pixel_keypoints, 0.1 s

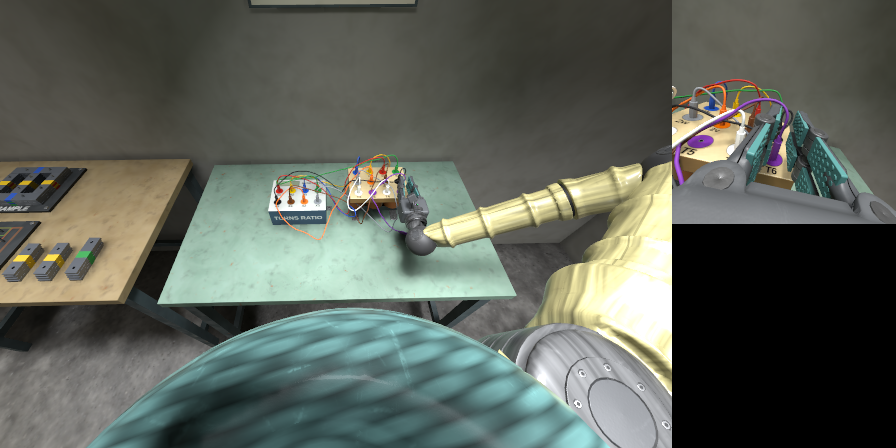R 240 -135 854, -3 -80 60, 100 -2 2, 18. Base. Head -16 53. Camera 808, 0 -60 -80

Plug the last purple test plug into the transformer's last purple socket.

R578493462565450466576450465 B500500500 E500500
